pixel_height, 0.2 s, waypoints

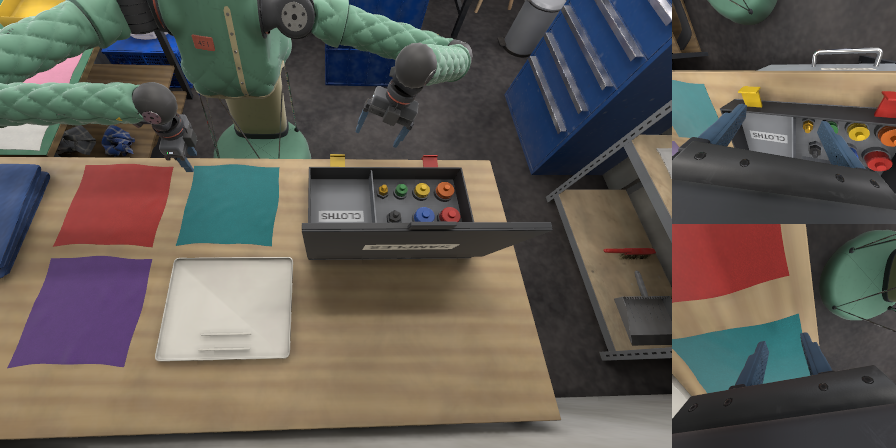R -379 753 540, 0 100 0, -2 0 100, 46. L 143 671 579, -24 97 -8, 95 21 -24, 100. Base. Camera 825, 4 91 42, 100 -4 0

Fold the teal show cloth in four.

R189159072 L372138150497506501500 B500500500
